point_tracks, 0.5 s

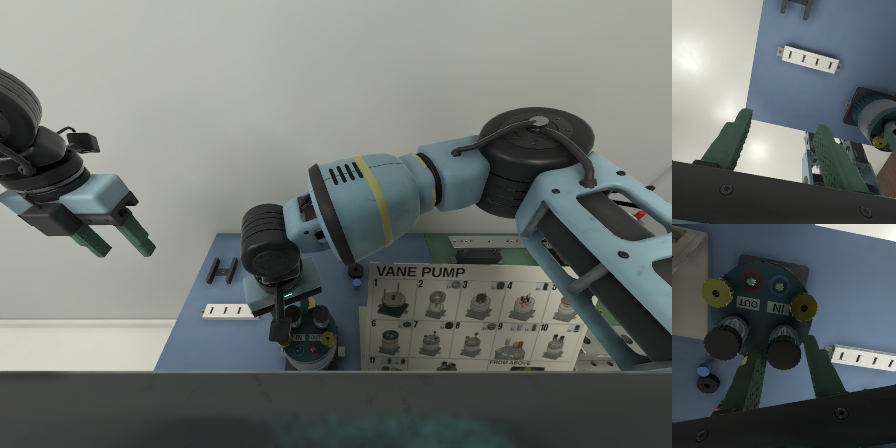R -83 166 452, 0 70 71, -92 28 -27, 38. L -331 37 374, 0 70 72, 100 -1 1, 60. Base. Head 0 46. Camera 622, 0 -70 -72
0: (280.5, 276.6, 0.367)
1: (305.6, 305.4, 0.460)
2: (275.9, 316.9, 0.445)
10: (58.3, 184.0, 0.287)
11: (148.3, 246.3, 0.374)
12: (96.3, 247.0, 0.373)
base: (0.000, 0.000, 0.000)
head: (0.000, 0.800)

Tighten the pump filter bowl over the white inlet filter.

0: (280.3, 276.7, 0.367)
1: (302.0, 306.7, 0.458)
2: (279.4, 315.6, 0.446)
10: (58.4, 184.1, 0.287)
11: (148.3, 246.4, 0.374)
12: (96.3, 247.1, 0.373)
